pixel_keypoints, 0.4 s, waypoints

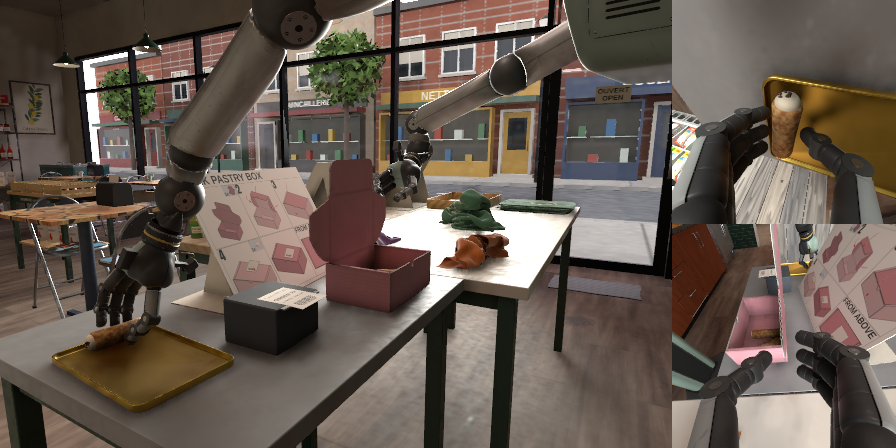R 139 -71 1153, -45 62 -64, -85 -7 53, 27, tips 0 -23 145, 23 22 146, 0 22 146, -23 22 146. L -347 166 728, -42 91 6, 75 38 -54, 34, tips 0 28 144, 23 -24 146, 0 -24 146, -23 -26 146. Base. Camera 1115, -1 -99 -17

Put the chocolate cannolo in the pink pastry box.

R568421500562459498543457501t500500500i500501500m500501500r500501500 L317551500295659505283640496t500494500i500508500m500507500r500506500 B500500500
